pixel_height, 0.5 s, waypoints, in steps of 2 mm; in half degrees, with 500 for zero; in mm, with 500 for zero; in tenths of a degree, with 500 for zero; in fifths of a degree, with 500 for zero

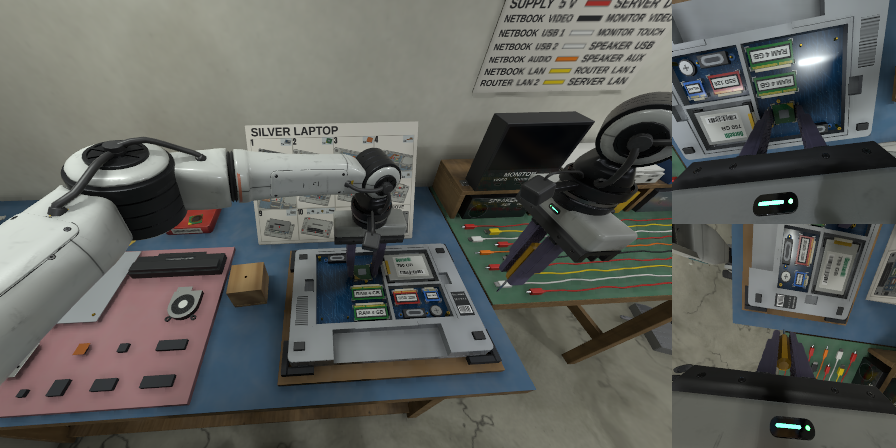R 315 368 247, 0 100 0, -6 0 100, 17. L 60 469 322, 0 100 0, -100 0 -4, 43. Base. Head 0 45. Camera 1332, 0 71 71, 100 0 0

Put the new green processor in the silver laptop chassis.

R513271482500500500483 L362266437 B500500500
